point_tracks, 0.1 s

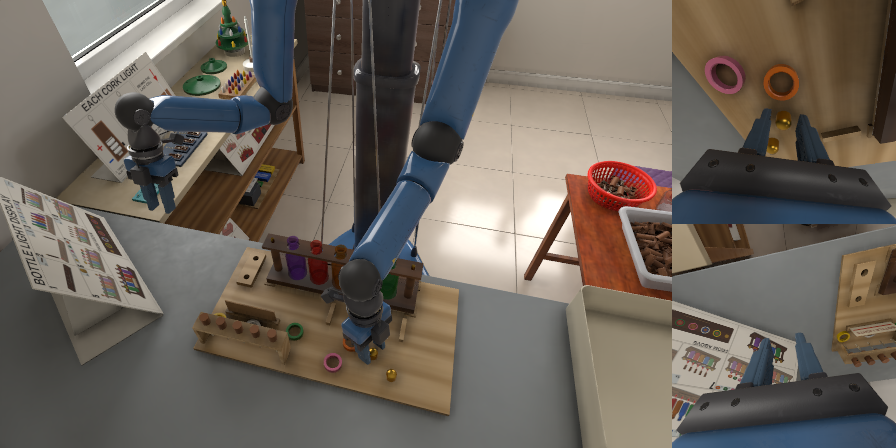R -407 -44 947, -2 81 59, 97 17 -20, 33. L 76 268 868, 15 75 64, 71 -54 46, 36. Base. Camera 855, -3 -67 -74
0: (147.6, 157.4, 0.877)
1: (150.4, 202.1, 0.952)
2: (170.5, 205.8, 0.942)
10: (364.9, 314.3, 0.791)
11: (379.3, 339.6, 0.881)
12: (361.7, 357.5, 0.855)
base: (0.000, 0.000, 0.000)

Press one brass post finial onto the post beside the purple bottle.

0: (147.7, 157.4, 0.877)
1: (150.4, 202.1, 0.953)
2: (170.6, 205.7, 0.942)
10: (365.4, 315.8, 0.794)
11: (374.1, 346.6, 0.876)
12: (367.8, 353.0, 0.866)
